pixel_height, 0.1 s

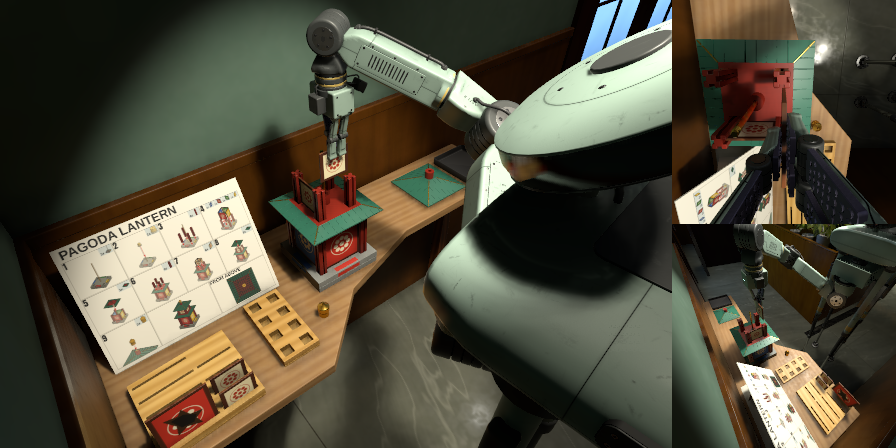R -23 522 851, 0 100 -1, 60 -1 -80, 3. Base. Camera 889, -2 66 75, 100 4 0

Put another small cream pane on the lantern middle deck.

R333150362501500500497 B500500500
